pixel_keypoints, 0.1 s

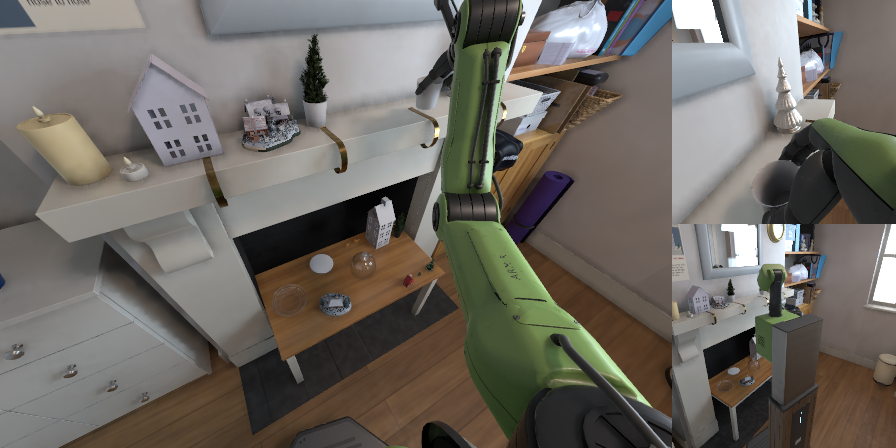R 223 -325 559, -34 12 93, 81 -47 36, 51, tips 15 12 124, 23 79 125, 7 78 126, -10 43 56. Base. Head -14 45. Camera 999, 0 -71 -70

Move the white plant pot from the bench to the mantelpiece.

R622227574572289558587282551t501509499i499495499m500497500r500500500 B500500500 E500499
